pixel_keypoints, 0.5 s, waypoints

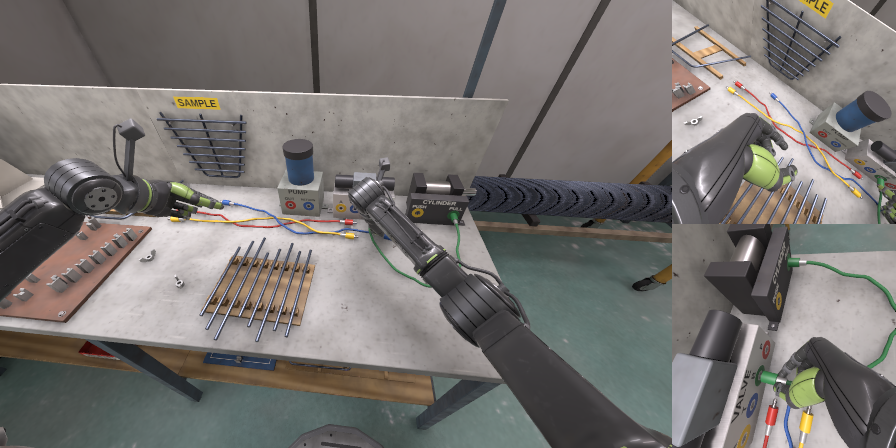R 105 -22 754, -30 4 95, 86 44 25, 0, tips 15 37 124, 16 58 125, 7 45 63, -10 43 56, -22 42 51. L -276 -47 559, 73 24 64, 60 24 -76, 15, tips 15 -26 124, 15 -67 126, 6 -43 74, -10 -40 66, -21 -39 60. Base. Camera 552, 0 -73 -69

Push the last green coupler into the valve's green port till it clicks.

R548472510528478511534482509t503524490i504476488m500500501r500500500l500500500 L314442498380471493376466503t501500500i500500500m500500500r500500499l500500500 B500500500
